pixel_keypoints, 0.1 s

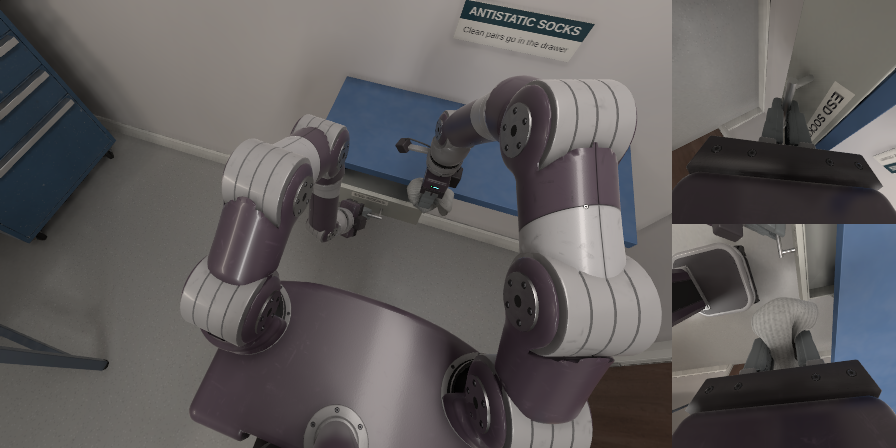R 217 -65 775, 0 46 89, 34 -84 43, 31. L 87 -31 967, 54 -16 83, 23 -91 -33, 10. Base. Camera 1564, 0 -45 -89

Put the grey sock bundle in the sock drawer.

R603411499587469501591447497 L501516473523500477522510474 B500500500
